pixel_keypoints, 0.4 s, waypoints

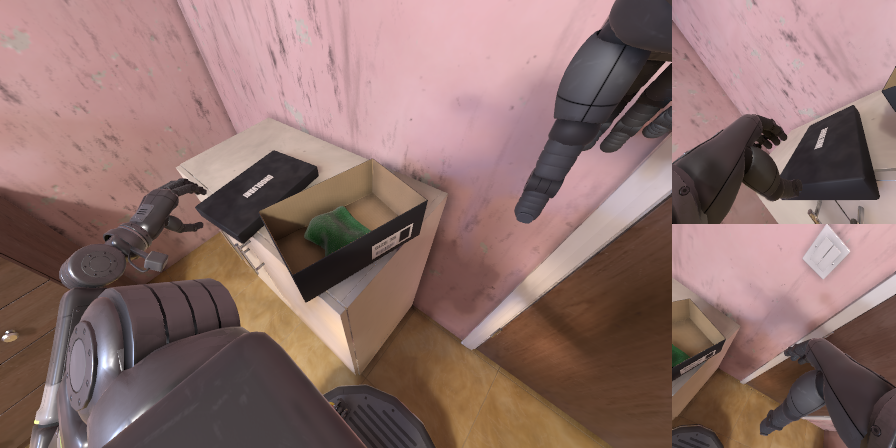R 180 -48 200, 11 65 76, 68 -60 42, 96, tips 15 -12 123, 21 106 124, 4 106 125, -13 107 122, -28 104 102. L -326 -37 579, 26 -4 96, -7 100 6, 64, tips 15 -7 124, 21 -86 125, 4 -86 125, -12 -87 121, -28 -89 109. Camera 484, -11 -64 -76

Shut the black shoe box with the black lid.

R862111503692471502735364502 L300514528357513525353465484t500500500i500500500m500500500r500500500l500500500
